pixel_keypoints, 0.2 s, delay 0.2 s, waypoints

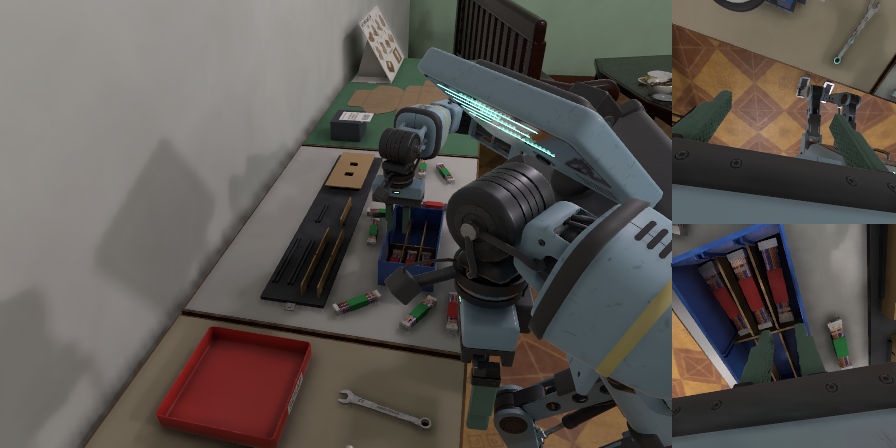R 146 5 1204, 5 83 56, -95 -14 29, 25. L 152 162 559, 4 83 55, 15 -55 82, 110. Base. Camera 781, -4 -83 -55

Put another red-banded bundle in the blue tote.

R572411518580482509560474519 L649594500 B500500500
